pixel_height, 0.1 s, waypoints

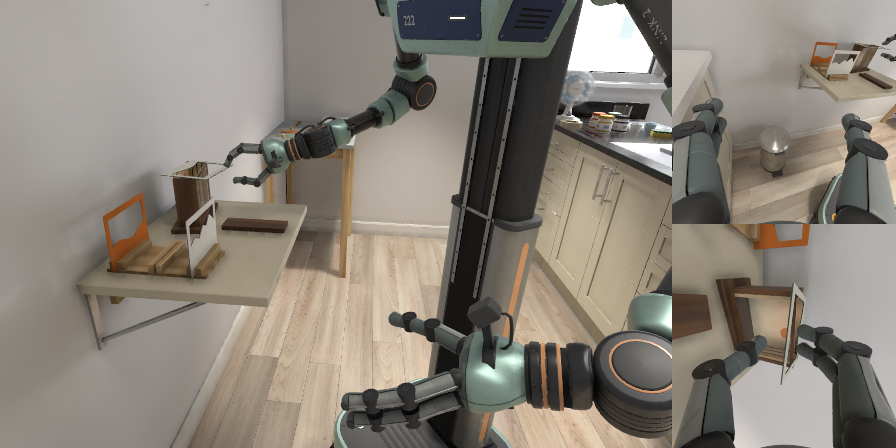R -256 313 1054, -94 33 -4, -33 -94 -9, 33, tips 0 -28 146, 12 23 147, -12 22 147. L 60 323 367, -88 25 39, 39 -5 92, 126, tips 0 75 145, 12 -74 147, -12 -74 147. Base. Camera 469, 1 40 92, 100 -3 0

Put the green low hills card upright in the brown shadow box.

R234171150498502506495t500503500i500497500m500497500 L381358146 B500501501
